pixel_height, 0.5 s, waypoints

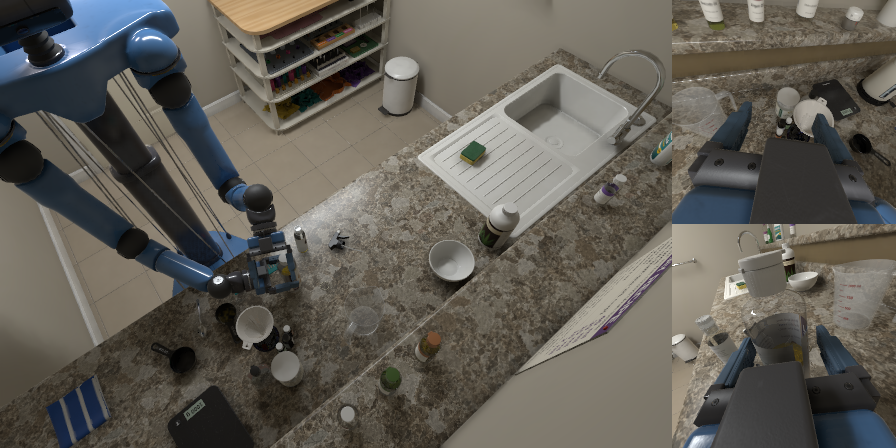R -190 1099 493, 94 16 29, 29 0 -96, 88. L -202 921 387, 19 50 -85, -98 1 -21, 88. Base. Camera 1215, -4 86 52, 100 4 0

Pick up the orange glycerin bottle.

R257282125500504503460 L274279294
